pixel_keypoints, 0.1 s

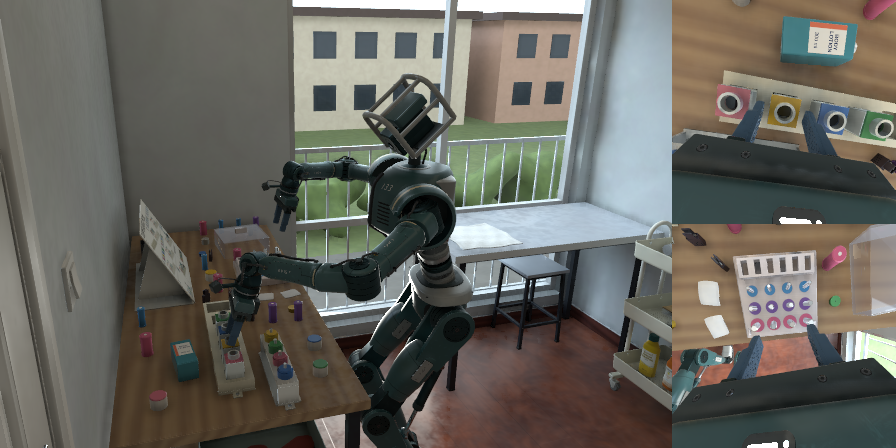R -208 1 2040, -27 91 32, -41 -41 81, 62. L -278 294 1467, -33 92 21, -26 -30 92, 54. Base. Camera 853, 1 -95 -32

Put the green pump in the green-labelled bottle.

R451454500447506500439492500 L413594493405646499401667492 B500500500
